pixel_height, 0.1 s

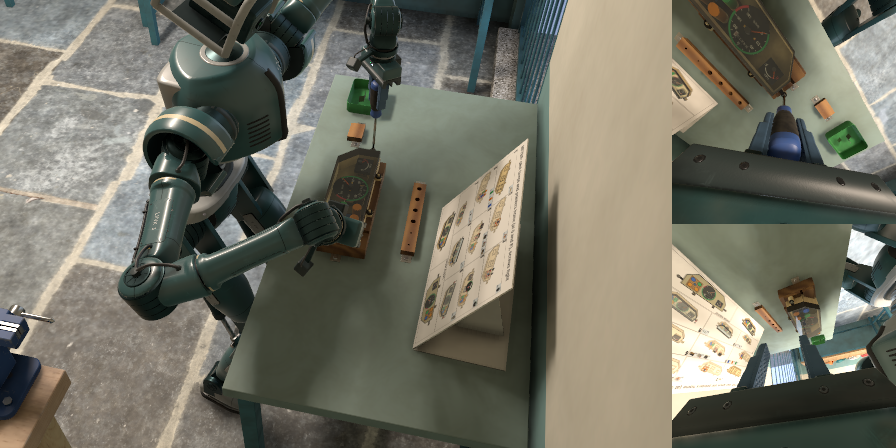R 41 1005 910, 24 74 63, -93 0 36, 42. L 125 1031 1344, -2 100 -2, -44 1 90, 29. Base. Camera 1256, 2 74 68, 100 -3 0

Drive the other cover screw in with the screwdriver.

R342227252 L376100221500524500471 B500500500
